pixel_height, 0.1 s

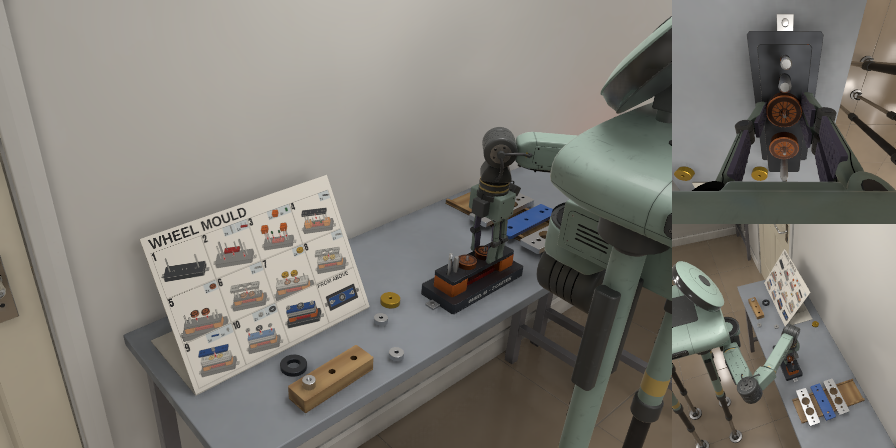R 339 779 1225, 0 100 0, 62 0 -78, 42. Base. Camera 865, 0 50 86, 100 0 0

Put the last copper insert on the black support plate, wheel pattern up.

R484247086500500500510 B500500500
